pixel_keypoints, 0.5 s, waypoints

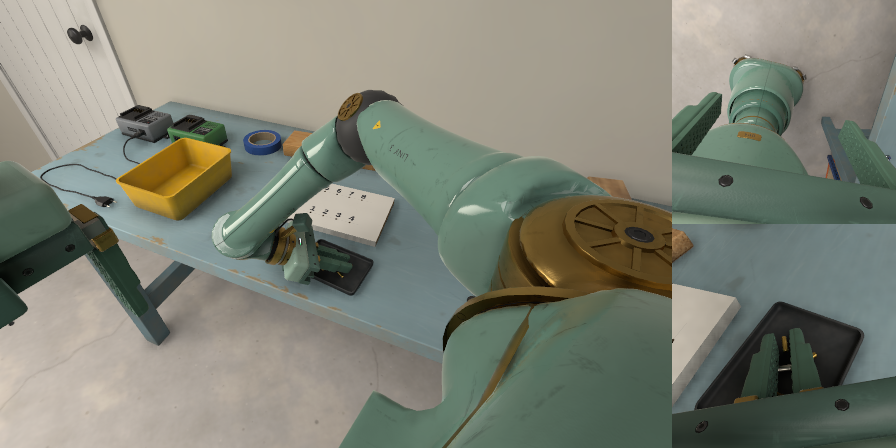R 15 77 670, 85 27 45, 17 67 -73, 13. L -192 91 226, 0 74 67, 57 -55 61, 110. Camera 526, 0 -74 -67

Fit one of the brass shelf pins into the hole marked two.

R451534501506550493508562507 L099504504
